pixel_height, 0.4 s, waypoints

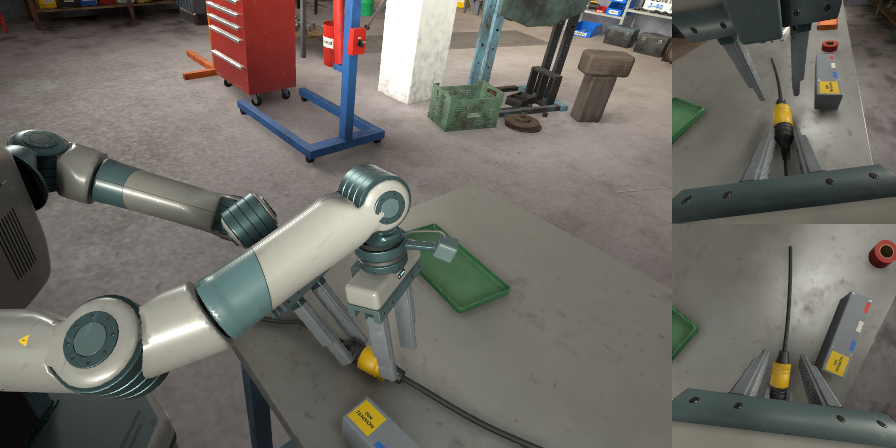R 114 536 422, 22 97 -14, -54 0 -84, 55. L 48 574 465, 65 64 -41, -54 0 -84, 33. Camera 599, 2 58 81, 100 -4 0

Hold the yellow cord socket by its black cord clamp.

R399373023500501500500 L351346025500500500490
